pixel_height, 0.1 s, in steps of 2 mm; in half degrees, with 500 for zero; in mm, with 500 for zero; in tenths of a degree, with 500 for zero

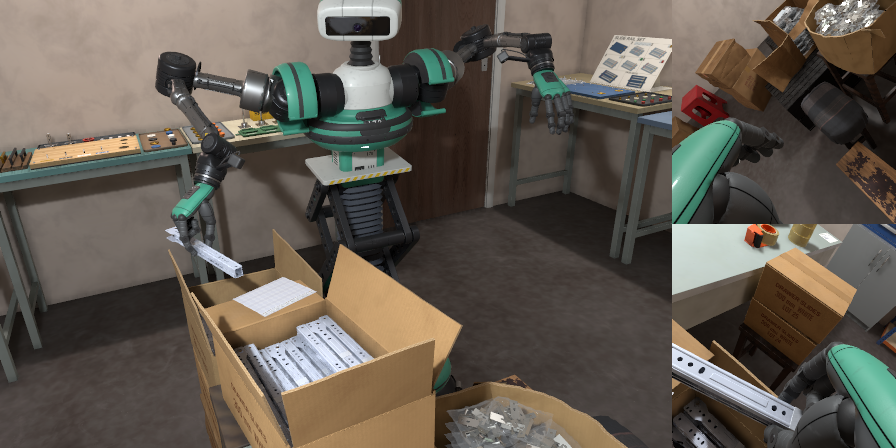R -320 508 1077, 13 98 -16, -75 -1 -66, 9, tips 15 31 124, 15 65 125, 7 45 62, -10 43 56, -22 42 51. L 530 373 1451, 0 100 1, -17 -1 99, 96, tips 15 12 123, 21 -106 124, 4 -106 125, -13 -107 122, -28 -104 102. Base. Camera 1483, -2 40 92, 100 5 0

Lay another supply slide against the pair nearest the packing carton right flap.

R200246488500500500491t505539480i508461479m500500500r500500500l501499500 L543123555 B532495562
